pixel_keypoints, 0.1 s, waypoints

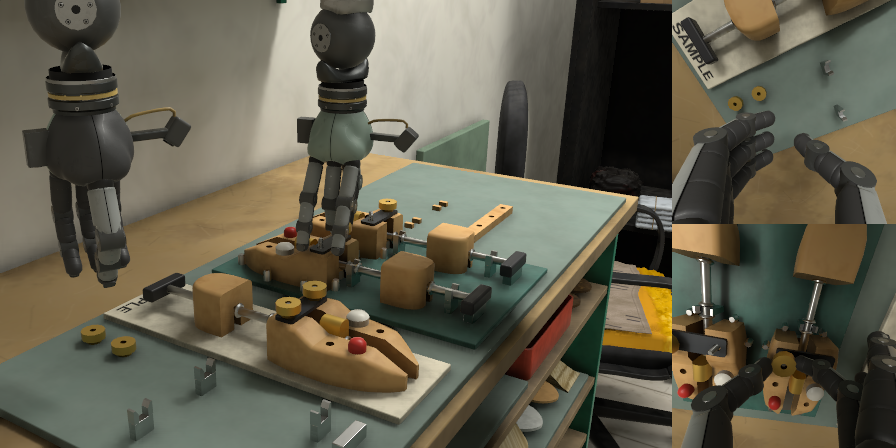R 7 -4 975, 0 94 34, -31 32 -89, 20, tips 0 -20 145, 23 87 141, 0 18 146, -23 82 143. L -222 35 719, 0 94 34, 49 30 -82, 20, tips 0 19 145, 23 -18 147, 0 -18 147, -23 -18 147. Base. Camera 1320, 1 -94 -34

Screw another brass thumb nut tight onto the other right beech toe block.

R505357500511490490497497509t500511496i500499501m500484494r500497502 L253370500271564503263545498t500500500i500500500m500500500r500500500 B500501500
